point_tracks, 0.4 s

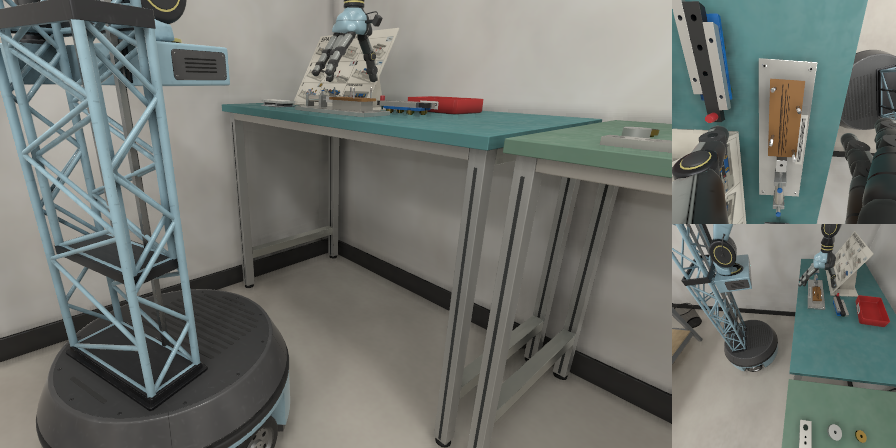R 51 -451 1180, 0 94 34, -76 22 -61, 152, tips 0 -88 178, 30 118 163, 0 90 179, -30 118 163. Base. Camera 951, 1 -94 -35
0: (352.6, 29.1, 1.138)
1: (372.0, 73.6, 1.232)
2: (330.0, 73.0, 1.127)
3: (0.000, -0.088, 0.178)
4: (0.030, 0.118, 0.163)
5: (0.000, 0.090, 0.179)
6: (-0.030, 0.118, 0.163)
base: (0.000, 0.000, 0.000)

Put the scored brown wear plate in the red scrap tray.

0: (352.2, 31.1, 1.140)
1: (371.3, 75.3, 1.233)
2: (330.1, 74.9, 1.130)
3: (0.000, -0.086, 0.176)
4: (0.030, 0.124, 0.157)
5: (0.000, 0.083, 0.178)
6: (-0.030, 0.125, 0.157)
